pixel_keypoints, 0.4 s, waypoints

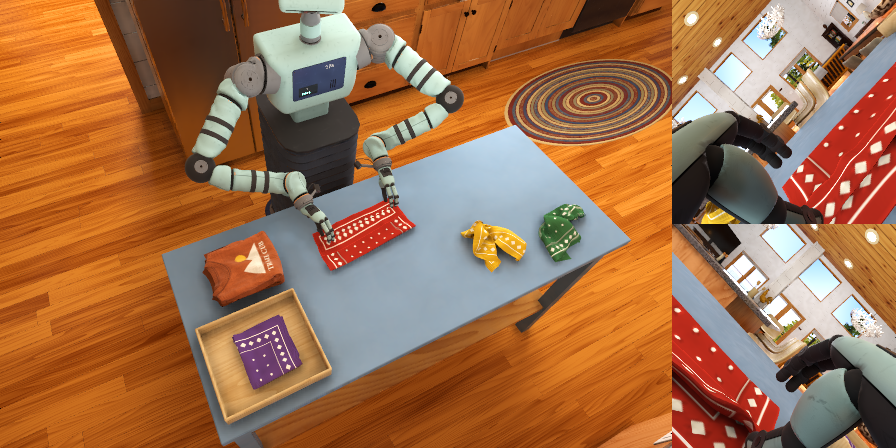R -31 39 1442, 30 86 41, 48 24 -84, 50, tips 13 8 104, 18 70 105, 4 70 105. L 182 -77 1528, 16 91 37, -28 -32 90, 50, tips 13 -7 105, 17 -71 106, 3 -70 105. Base. Camera 2098, 3 -57 -82

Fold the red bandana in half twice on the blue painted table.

R478469496486513495495521503t500510500i500491500m500492500 L549416496549461495556469502t500492500i500508500m500509500
